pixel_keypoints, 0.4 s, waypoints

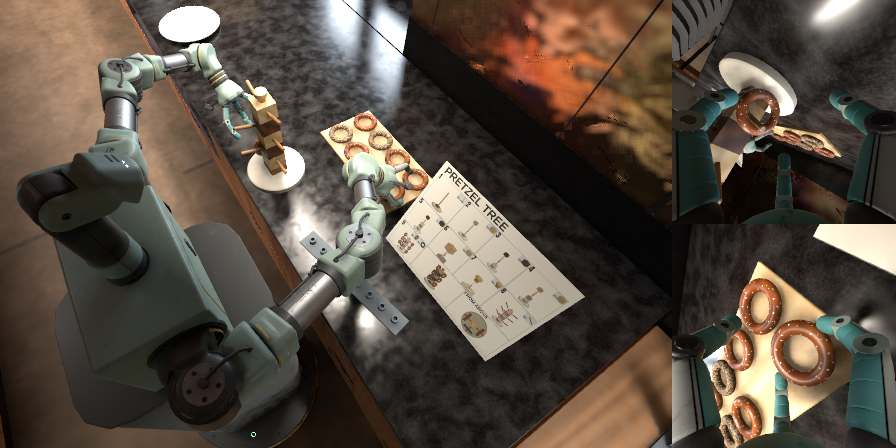R 187 -120 1155, 52 7 85, -64 69 34, 93, tips 0 -61 147, 46 22 147, -47 22 147. L -281 -328 1220, 52 75 41, -28 -30 91, 113, tips 0 64 147, 56 -32 147, -56 -32 147. Base. Camera 1888, 1 -50 -87

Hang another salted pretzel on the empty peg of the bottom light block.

R542429496569423498548456494t500500500i482498499m518497499 L391302500413349496416352504t500500500i500500500m500500500 B500500500
